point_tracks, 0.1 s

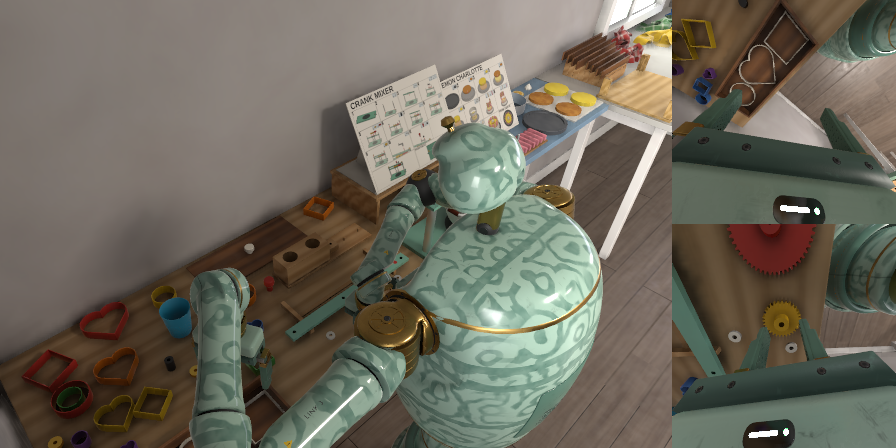R 79 279 1310, 0 75 66, 79 40 -46, 42. L -182 270 956, 0 77 64, 95 19 -23, 110. Base. Camera 1943, 0 -76 -65
0: (368.4, 303.3, 1.231)
1: (356.6, 328.7, 1.324)
2: (376.9, 340.9, 1.295)
10: (226.3, 329.2, 0.880)
11: (267.9, 380.6, 0.942)
12: (202.9, 362.2, 0.971)
base: (0.000, 0.000, 0.000)

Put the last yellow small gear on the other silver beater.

0: (367.6, 304.4, 1.233)
1: (355.9, 329.6, 1.326)
2: (376.2, 341.8, 1.298)
10: (226.3, 329.1, 0.880)
11: (267.9, 380.6, 0.942)
12: (202.9, 362.1, 0.971)
